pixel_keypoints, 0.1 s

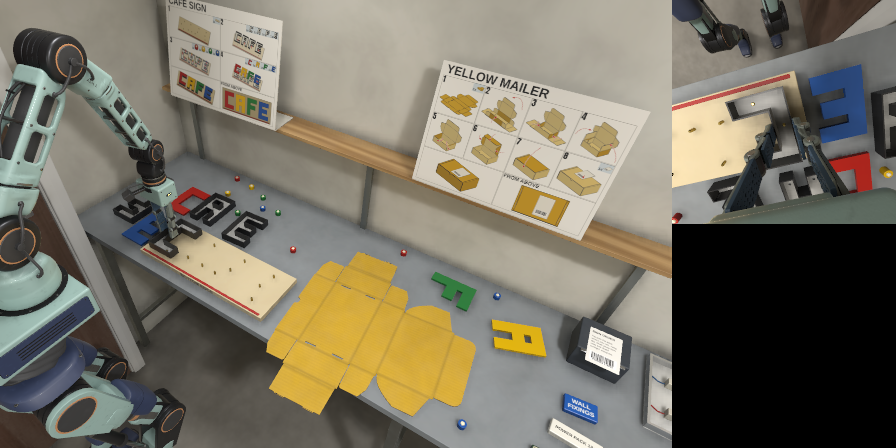R -523 14 1330, -5 76 65, -86 -37 36, 31. Base. Camera 1760, 5 -75 -66

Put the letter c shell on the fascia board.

R324461503337511504328504501 B500500500
